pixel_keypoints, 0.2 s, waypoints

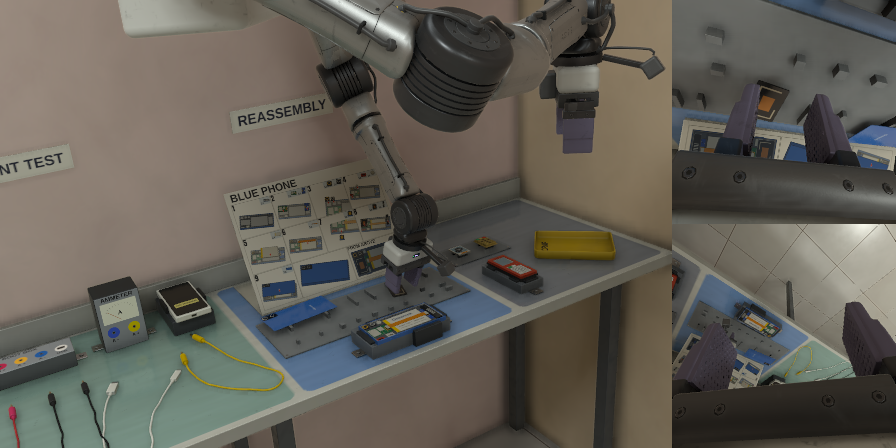R 345 -130 1006, 10 93 36, -20 38 -90, 94. L 142 123 1493, -9 83 55, -82 25 -51, 41. Camera 721, -10 -93 -36

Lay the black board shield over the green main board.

R737240500 L568515512549584519573574512
